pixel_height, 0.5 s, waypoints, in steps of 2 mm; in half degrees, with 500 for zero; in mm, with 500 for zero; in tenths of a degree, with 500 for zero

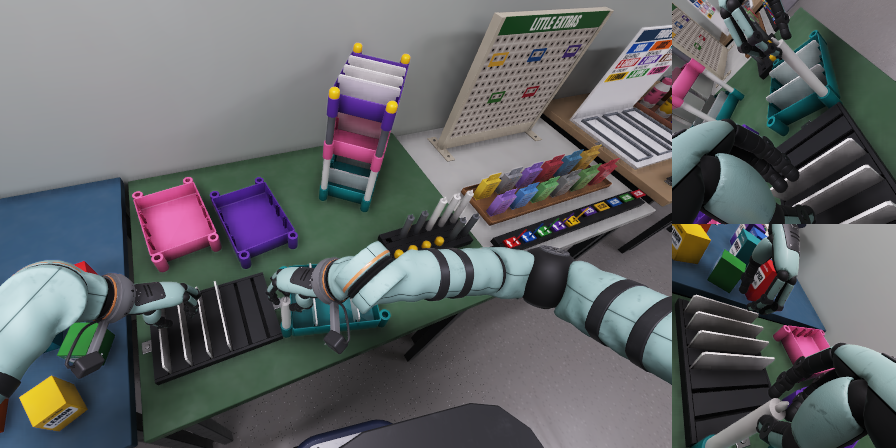R -24 521 228, -8 100 1, -89 -8 46, 13, tips 16 31 102, 21 61 105, 0 53 101. L -210 550 207, 0 100 0, -79 0 -61, 22, tips 12 -22 105, 18 -56 105, 4 -57 105. Base. Camera 1437, 8 79 61, 99 -11 0

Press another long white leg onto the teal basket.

R323265486500503499517t497488503i496501500m503508504 L178316443500500500499t500500500i500500500m500500500 B500500500
